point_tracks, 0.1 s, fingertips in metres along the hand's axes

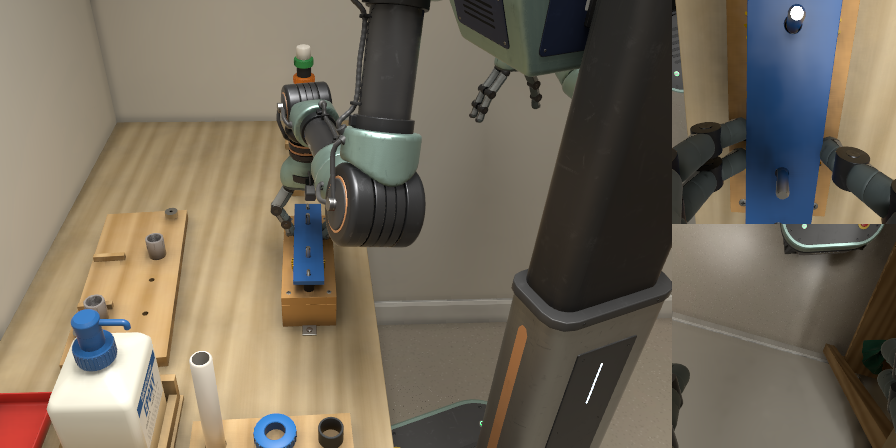R 361 -246 1296, -1 81 59, -93 22 -31, 126, tips 0 -75 146, 12 74 147, -12 74 147. L -50 7 1094, -1 82 57, -100 2 -6, 45, tips 0 31 145, 12 -31 147, -12 -31 147. Base. Camera 751, 1 -81 -59
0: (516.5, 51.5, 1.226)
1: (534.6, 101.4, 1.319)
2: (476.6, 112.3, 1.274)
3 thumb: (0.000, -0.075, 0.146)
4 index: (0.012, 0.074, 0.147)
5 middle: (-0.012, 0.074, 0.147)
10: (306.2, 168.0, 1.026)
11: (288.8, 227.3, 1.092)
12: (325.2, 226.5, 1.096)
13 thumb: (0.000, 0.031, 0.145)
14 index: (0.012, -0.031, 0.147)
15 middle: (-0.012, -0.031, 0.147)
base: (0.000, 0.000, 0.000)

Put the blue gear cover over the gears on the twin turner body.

0: (516.4, 51.5, 1.226)
1: (534.5, 101.4, 1.319)
2: (476.4, 112.3, 1.274)
10: (306.2, 168.0, 1.026)
11: (287.8, 227.4, 1.092)
12: (326.1, 226.5, 1.096)
13 thumb: (0.000, 0.034, 0.145)
14 index: (0.012, -0.033, 0.147)
15 middle: (-0.012, -0.033, 0.146)
